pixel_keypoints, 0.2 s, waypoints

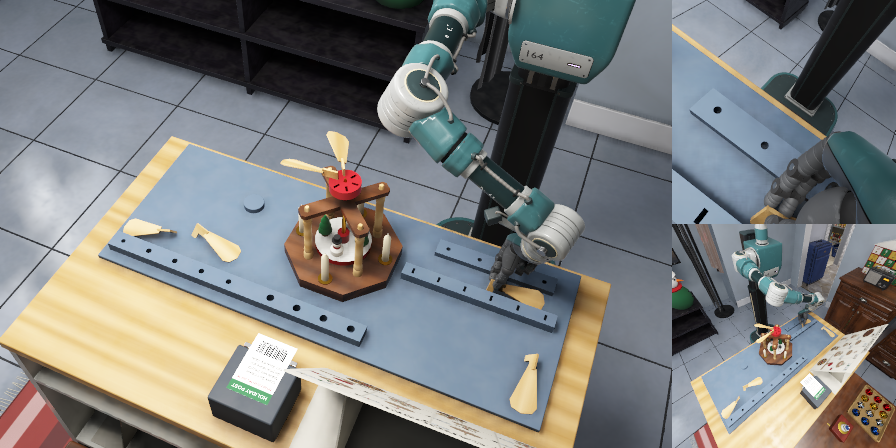R 310 106 1346, -31 77 55, 23 -50 83, 2, tips 15 36 124, 24 53 126, 7 54 126, -10 40 66, -22 39 59. Base. Camera 1948, 1 -63 -78

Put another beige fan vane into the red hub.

R689506495661582498661575494t501514495i498493497m499494497r500500495l501500497 B500500500
